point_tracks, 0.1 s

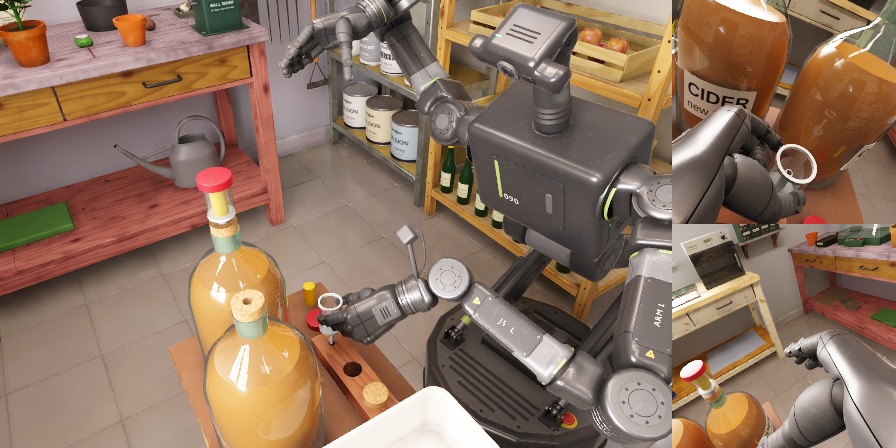R -34 -271 909, -26 94 -24, -95 -21 22, 96, tips 15 -12 123, 21 106 124, 4 106 125, -13 107 122, -28 104 102. L -7 154 929, -63 13 77, 64 -47 60, 23, tips 15 -20 124, 16 -72 125, 6 -44 67, -10 -40 60, -21 -40 54. Camera 800, -4 -80 -59
0: (333.6, 10.9, 0.937)
1: (347.4, 73.2, 0.896)
2: (284.8, 63.6, 0.921)
3: (0.015, -0.012, 0.123)
4: (0.021, 0.106, 0.124)
5: (0.004, 0.106, 0.125)
6: (-0.013, 0.107, 0.122)
7: (-0.028, 0.104, 0.102)
10: (377.0, 308.7, 0.837)
11: (338.5, 302.4, 0.942)
12: (323.1, 316.1, 0.916)
13: (0.015, -0.020, 0.124)
14: (0.016, -0.072, 0.125)
15: (0.006, -0.044, 0.067)
16: (-0.010, -0.040, 0.060)
17: (-0.021, -0.040, 0.054)

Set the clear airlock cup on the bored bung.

0: (333.6, 10.9, 0.937)
1: (347.4, 73.3, 0.896)
2: (284.9, 63.7, 0.921)
10: (376.8, 294.2, 0.816)
11: (334.9, 291.7, 0.916)
12: (324.5, 300.6, 0.899)
13: (0.017, -0.046, 0.117)
14: (0.018, -0.048, 0.118)
15: (0.006, -0.044, 0.065)
16: (-0.010, -0.041, 0.058)
17: (-0.021, -0.041, 0.053)
